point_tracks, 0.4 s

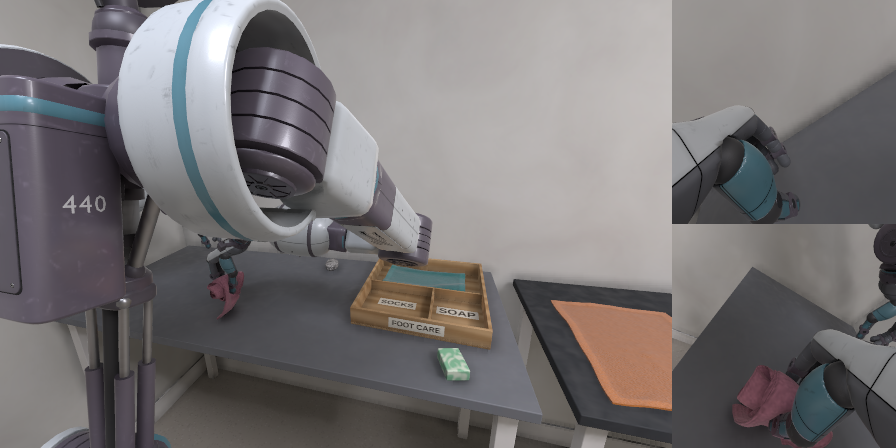R -350 199 988, 5 95 30, -86 -12 50, 15, tips 21 32 154, 30 70 155, 5 67 156. L -510 69 1281, 8 90 42, -30 42 -86, 38, tips 22 -29 153, 30 -87 155, 6 -87 154. Base. Camera 558, -4 -96 -29
0: (219.3, 250.5, 0.952)
1: (229.1, 286.5, 0.979)
2: (221.6, 284.1, 0.997)
3: (0.021, 0.032, 0.154)
4: (0.030, 0.070, 0.155)
5: (0.005, 0.067, 0.156)
10: (204.1, 213.0, 1.231)
11: (207.1, 243.0, 1.256)
12: (216.0, 236.5, 1.305)
13: (0.022, -0.029, 0.153)
14: (0.030, -0.087, 0.155)
15: (0.006, -0.087, 0.154)
base: (0.000, 0.000, 0.000)

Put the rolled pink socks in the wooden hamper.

0: (233.8, 233.2, 0.935)
1: (241.5, 270.0, 0.965)
2: (236.9, 268.8, 0.975)
3: (0.022, 0.047, 0.151)
4: (0.030, 0.064, 0.153)
5: (0.006, 0.060, 0.153)
10: (204.2, 213.1, 1.231)
11: (207.2, 243.1, 1.256)
12: (216.2, 236.5, 1.306)
15: (0.006, -0.087, 0.155)
